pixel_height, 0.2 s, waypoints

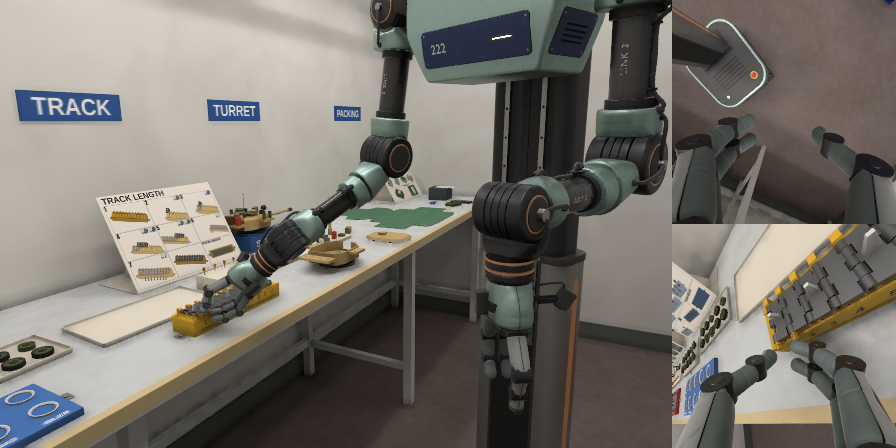R -283 386 989, -75 66 1, 56 64 53, 14, tips 0 -16 146, 12 15 146, -12 15 146. L 220 339 583, 3 100 2, -6 2 -100, 62, tips 0 40 146, 12 -39 147, -12 -39 147. Base. Camera 441, 0 20 98, 100 3 0

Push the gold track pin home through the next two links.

R213295090499500500499t500500500i500500501m500499500 L505381102500501499499t500500500i500501500m500500499 B500500499
